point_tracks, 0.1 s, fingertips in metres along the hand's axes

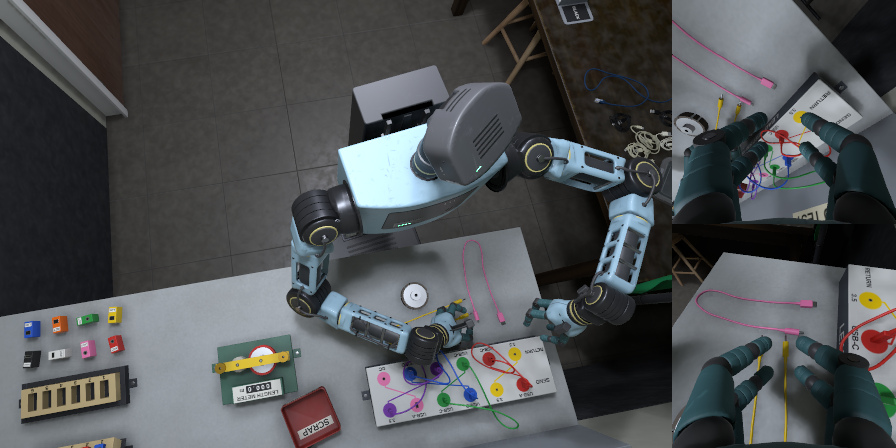R 342 263 1104, 64 -9 76, 39 90 -22, 24, tips 19 -20 131, 19 20 131, -19 19 131, -19 -20 131. L 514 255 1015, -18 42 89, 73 66 -16, 34, tips 19 25 131, 19 -25 131, -19 -26 131, -19 26 131. Base. Camera 1209, 0 -25 -97
0: (440.1, 332.0, 1.013)
1: (455.9, 311.4, 1.109)
2: (463.2, 326.5, 1.099)
3 thumb: (0.019, -0.020, 0.131)
4 index: (0.019, 0.020, 0.131)
5 middle: (-0.019, 0.019, 0.131)
6 ring: (-0.019, -0.020, 0.131)
10: (572.5, 313.3, 0.909)
11: (547.6, 331.5, 1.011)
12: (530.2, 316.4, 1.020)
13 thumb: (0.019, 0.025, 0.131)
14 index: (0.019, -0.025, 0.131)
15 middle: (-0.019, -0.026, 0.131)
16 ring: (-0.019, 0.026, 0.131)
base: (0.000, 0.000, 0.000)

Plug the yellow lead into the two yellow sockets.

0: (433.7, 331.8, 1.067)
1: (459.4, 309.5, 1.137)
2: (466.4, 324.3, 1.127)
5 middle: (-0.019, 0.020, 0.131)
